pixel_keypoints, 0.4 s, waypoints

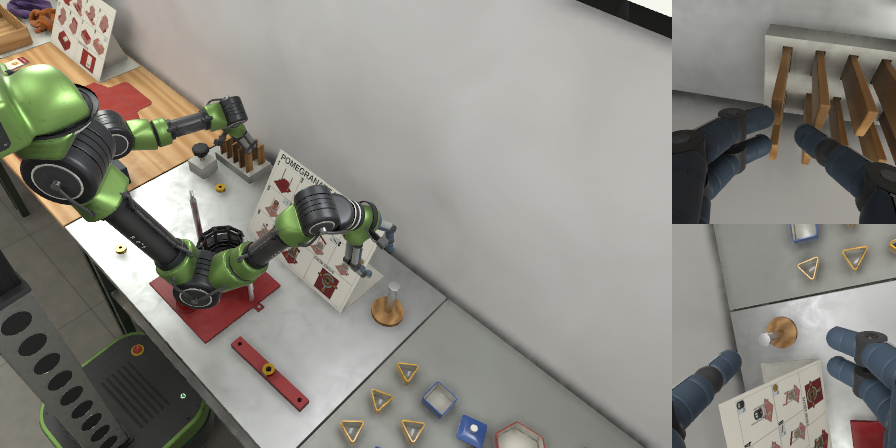R 89 74 1131, 33 64 69, -73 64 -24, 60, tips 0 -39 146, 12 38 146, -12 38 146. L -302 -261 1739, 24 45 86, -74 -49 46, 15, tips 0 16 145, 12 -15 146, -12 -16 147. Base. Camera 1291, 6 -66 -75

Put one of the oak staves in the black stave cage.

R524501497554534499526573497t500500500i500500500m500500500 L395351497406380498414388496t500500500i500500500m500500500 B498497500
